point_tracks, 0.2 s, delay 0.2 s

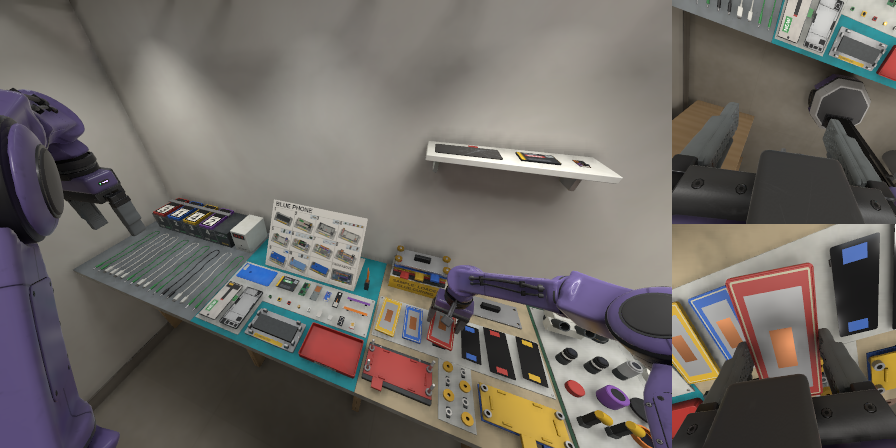R 342 313 713, 0 79 61, 88 29 -38, 72. L -479 2 490, 0 80 60, 98 13 -17, 94. Base. Camera 765, 0 -80 -60
0: (454.7, 299.2, 0.640)
1: (427.5, 314.8, 0.730)
2: (458.0, 328.0, 0.696)
10: (77.8, 172.7, 0.417)
11: (137.4, 227.3, 0.480)
12: (95.0, 220.7, 0.499)
base: (0.000, 0.000, 0.000)

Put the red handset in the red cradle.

0: (436.6, 305.7, 0.612)
1: (416.7, 316.4, 0.715)
2: (436.1, 340.8, 0.654)
10: (77.8, 172.9, 0.418)
11: (137.4, 227.3, 0.481)
12: (94.9, 220.8, 0.500)
